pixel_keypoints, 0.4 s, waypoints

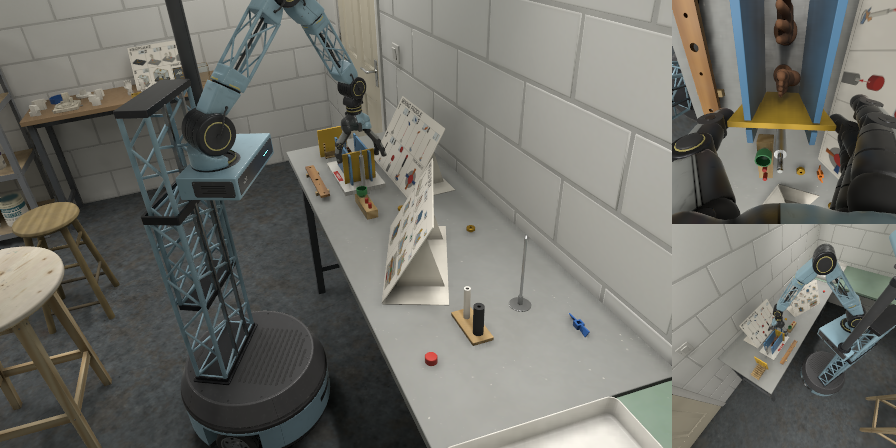R 91 -279 2157, 11 84 53, 96 -23 16, 130, tips 0 -80 175, 30 95 176, 0 74 178, -30 95 176. Base. Camera 1034, -11 -85 -52

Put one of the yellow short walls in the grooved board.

R519353500502402499541388501t500493501i500519490m500510500r500518490 B500500500
